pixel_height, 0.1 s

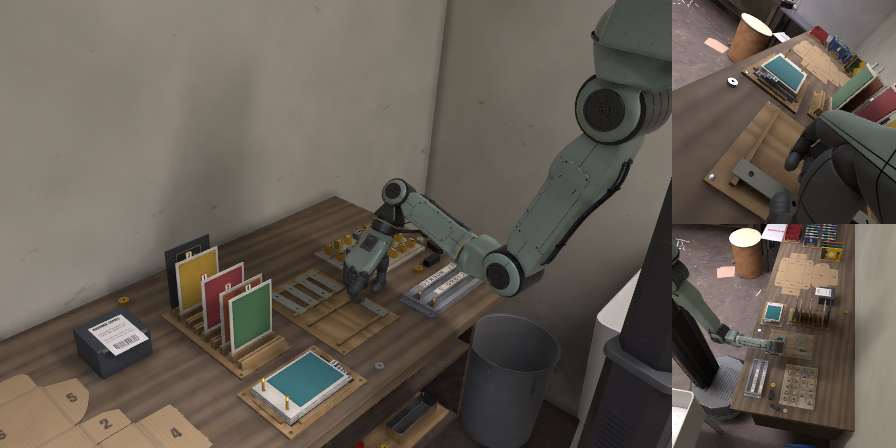R 106 868 1217, 0 100 0, -69 0 -72, 17, tips 22 31 129, 23 82 131, 8 52 89, -13 49 80. Base. Camera 899, 2 48 88, 100 -3 0

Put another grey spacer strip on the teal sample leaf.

R366297029500500500499t500500500i500500500m500500500r500500500 B500500500
